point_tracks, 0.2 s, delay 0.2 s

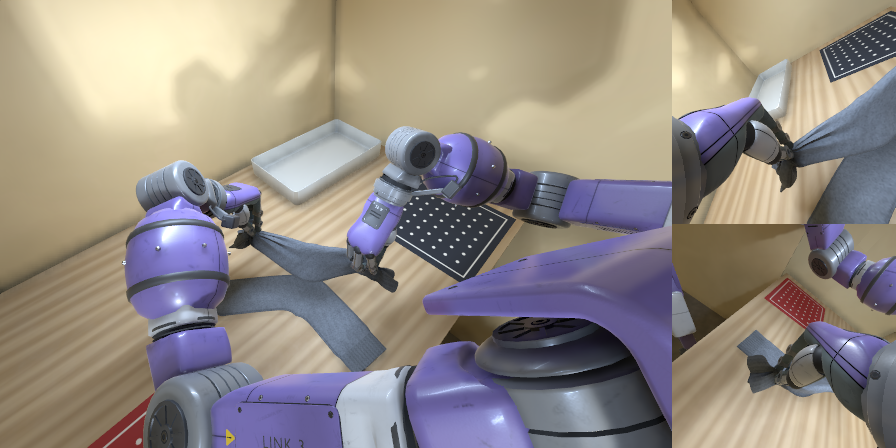R 69 78 575, 3 66 75, -66 58 -48, 0, tips 15 38 126, 22 52 126, 4 53 126, -13 48 122. L -173 8 635, 2 64 76, -36 72 -60, 0, tips 15 -39 125, 22 -52 126, 2 -47 126, -13 -47 122. Base. Camera 596, 2 -69 -72
0: (376.3, 222.5, 0.484)
1: (374.6, 260.9, 0.579)
2: (368.2, 267.7, 0.570)
3: (0.015, 0.038, 0.126)
4: (0.022, 0.052, 0.126)
5: (0.004, 0.053, 0.126)
6: (-0.013, 0.048, 0.122)
10: (237.3, 184.2, 0.543)
11: (249.8, 230.3, 0.629)
12: (254.8, 223.3, 0.641)
13: (0.015, -0.039, 0.125)
14: (0.022, -0.052, 0.126)
15: (0.002, -0.047, 0.126)
16: (-0.013, -0.047, 0.122)
base: (0.000, 0.000, 0.000)

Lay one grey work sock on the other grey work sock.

0: (365.5, 241.4, 0.505)
1: (373.7, 265.4, 0.609)
2: (367.7, 273.0, 0.603)
3: (0.020, 0.078, 0.104)
4: (0.018, 0.029, 0.114)
5: (0.005, 0.040, 0.119)
6: (-0.013, 0.047, 0.122)
10: (228.1, 206.7, 0.562)
11: (249.9, 235.7, 0.667)
12: (253.9, 227.7, 0.674)
13: (0.020, -0.078, 0.104)
14: (0.019, -0.029, 0.115)
15: (0.006, -0.036, 0.118)
16: (-0.013, -0.048, 0.122)
